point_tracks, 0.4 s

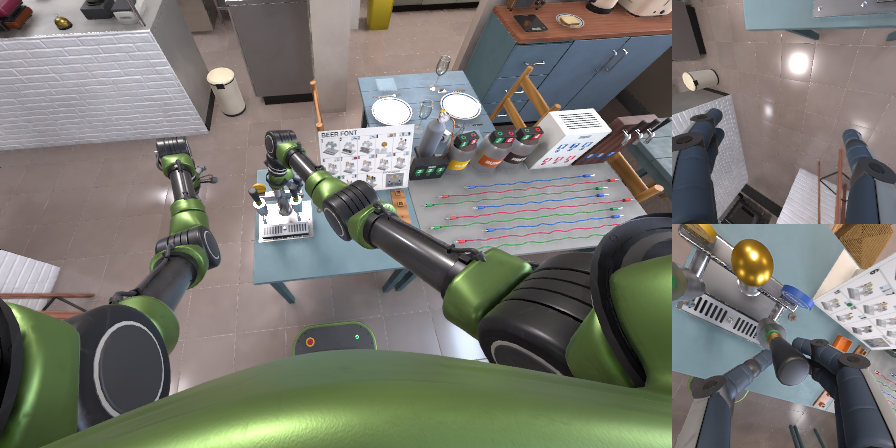R -162 -127 930, 20 25 95, 68 -74 5, 20, tips 0 -20 144, 12 17 146, -12 18 147. L -505 -135 932, -21 1 98, 5 100 0, 126, tips 0 75 145, 12 -74 147, -12 -74 147. Base. Head -6 63. Camera 1816, 0 -45 -89
0: (278.4, 175.3, 0.816)
1: (288.0, 193.1, 0.929)
2: (295.4, 185.2, 0.931)
3: (0.000, -0.020, 0.144)
4: (0.012, 0.017, 0.146)
5: (-0.012, 0.018, 0.147)
10: (188.4, 181.2, 0.815)
11: (201.1, 206.3, 0.932)
12: (199.2, 167.4, 0.932)
13: (0.000, 0.075, 0.145)
14: (0.012, -0.074, 0.147)
15: (-0.012, -0.074, 0.147)
base: (0.000, 0.000, 0.000)
head: (-0.101, 1.100)

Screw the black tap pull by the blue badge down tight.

0: (277.1, 166.7, 0.831)
1: (288.7, 188.4, 0.935)
2: (294.6, 188.8, 0.926)
3: (0.000, -0.005, 0.139)
4: (0.012, 0.006, 0.142)
5: (-0.012, 0.005, 0.142)
10: (188.4, 181.3, 0.815)
11: (201.1, 206.4, 0.932)
12: (199.2, 167.4, 0.932)
head: (-0.104, 1.100)
